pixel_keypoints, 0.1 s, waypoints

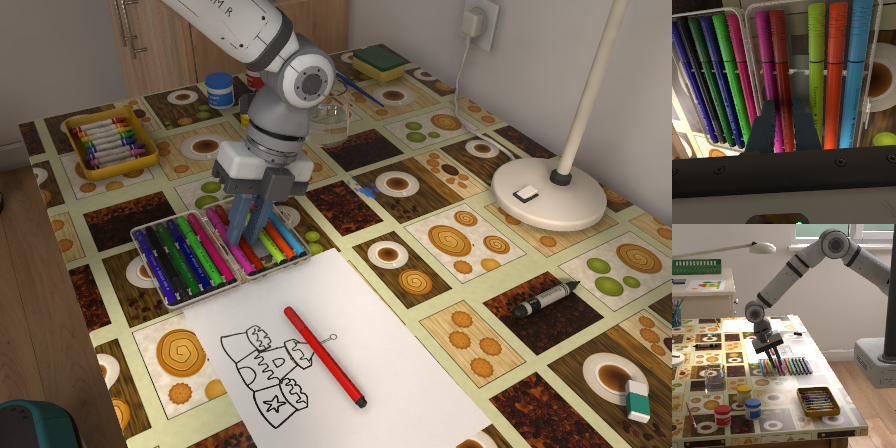R -121 13 743, -34 83 45, 79 -1 62, 16. Camera 1263, 3 -76 -64

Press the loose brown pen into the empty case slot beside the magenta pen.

R434391500396514502418513498
